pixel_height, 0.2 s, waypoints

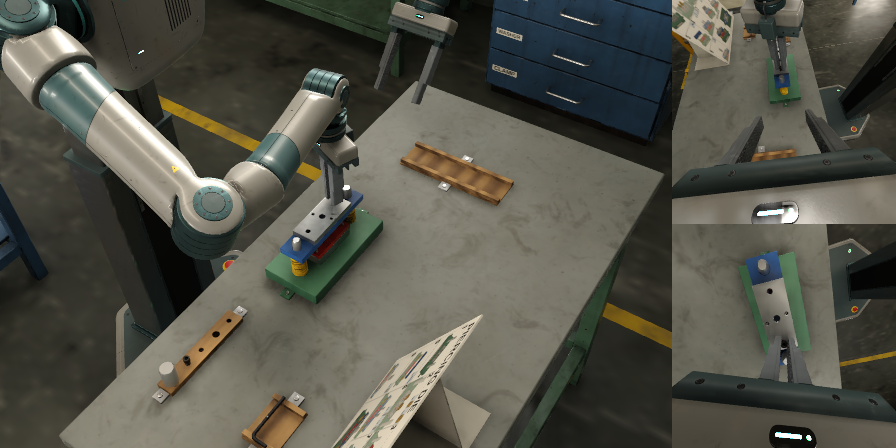R -65 1082 1067, 0 100 0, -54 0 84, 11. L 74 975 1254, -37 77 -52, -81 0 58, 79. Base. Camera 1214, -4 74 67, 100 6 0

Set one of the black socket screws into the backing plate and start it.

R333195129500500500489 L397090240 B500500500
